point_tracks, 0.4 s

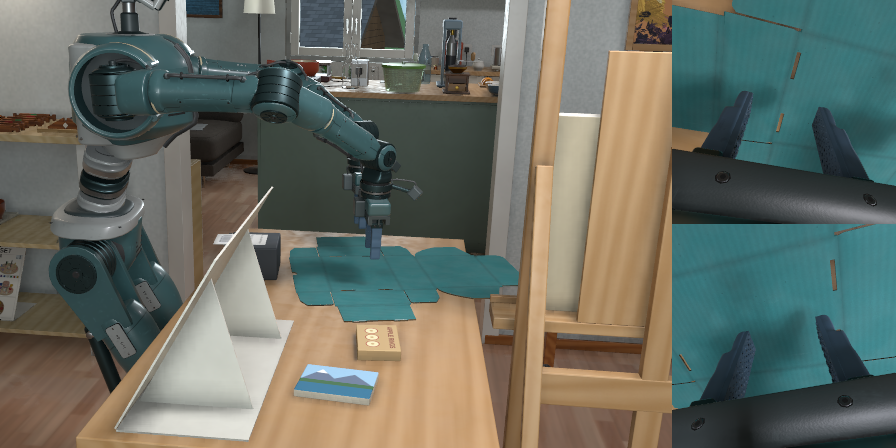R 79 52 1662, -4 94 35, 12 35 -93, 55. L 60 -7 1839, -1 98 20, 13 20 -97, 54. Base. Camera 590, 2 -96 -28
0: (374.6, 194.6, 1.620)
1: (368.7, 240.5, 1.697)
2: (374.3, 253.6, 1.628)
10: (360.8, 170.5, 1.815)
11: (362.3, 223.1, 1.803)
12: (357.3, 217.1, 1.875)
base: (0.000, 0.000, 0.000)

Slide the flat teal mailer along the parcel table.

0: (374.3, 198.9, 1.623)
1: (368.5, 244.5, 1.700)
2: (374.1, 257.8, 1.631)
10: (360.7, 173.9, 1.818)
11: (362.2, 226.5, 1.806)
12: (357.3, 220.4, 1.877)
